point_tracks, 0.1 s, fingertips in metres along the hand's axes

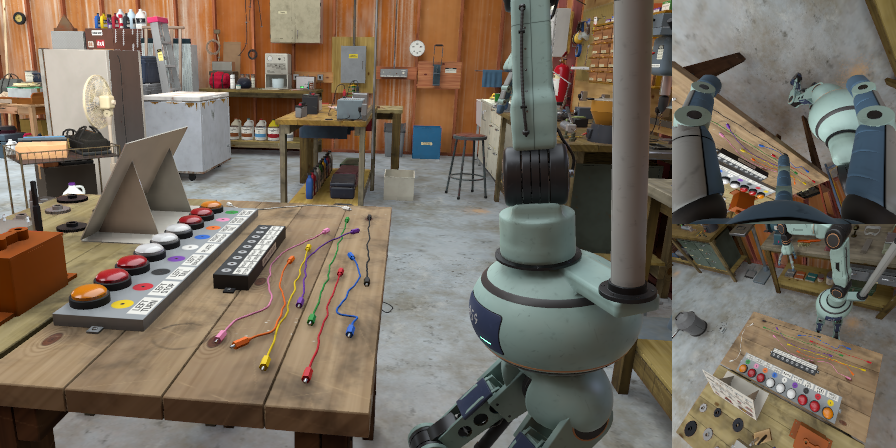R 481 -307 1499, -1 96 27, 17 27 -95, 142, tips 0 -82 147, 71 41 147, -71 41 147. Base. Camera 464, 1 -96 -27
0: (522.5, 59.0, 1.467)
1: (503.8, 104.2, 1.576)
2: (533.3, 108.9, 1.423)
3 thumb: (0.000, -0.082, 0.147)
4 index: (0.071, 0.041, 0.147)
5 middle: (-0.071, 0.041, 0.147)
base: (0.000, 0.000, 0.000)

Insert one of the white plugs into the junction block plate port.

0: (522.6, 58.9, 1.467)
1: (503.8, 104.2, 1.576)
2: (533.4, 108.8, 1.422)
base: (0.004, -0.032, -0.034)
